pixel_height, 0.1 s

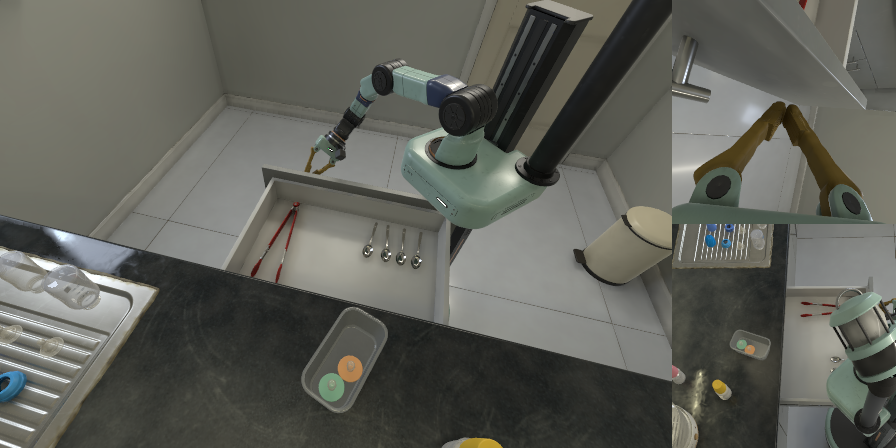R -59 672 749, -60 67 -44, -79 -58 20, 0. Camera 730, 3 77 63, 100 -4 0

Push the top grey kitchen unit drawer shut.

R307178045501501501500
